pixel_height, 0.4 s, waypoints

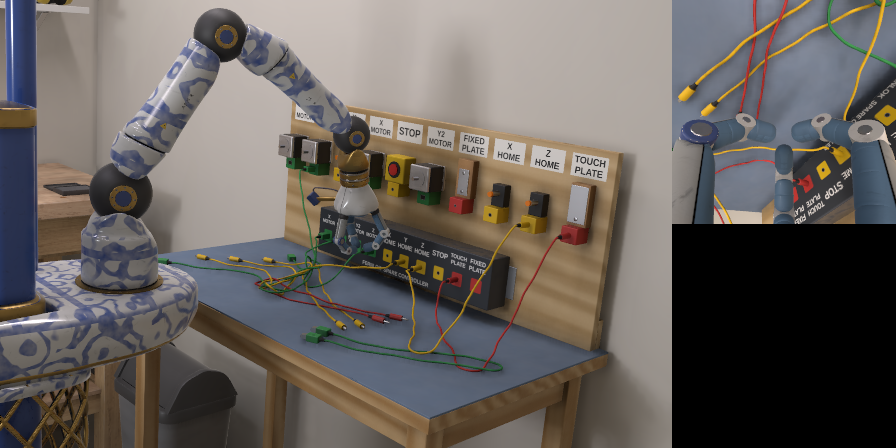R 81 454 1732, 14 98 15, 67 -21 71, 17, tips 0 -17 132, 14 8 133, -14 8 133. Base. Camera 582, 2 23 97, 100 -7 0

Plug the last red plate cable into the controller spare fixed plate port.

R359250126500500500499t500501501i500500500m500500500 B499421500
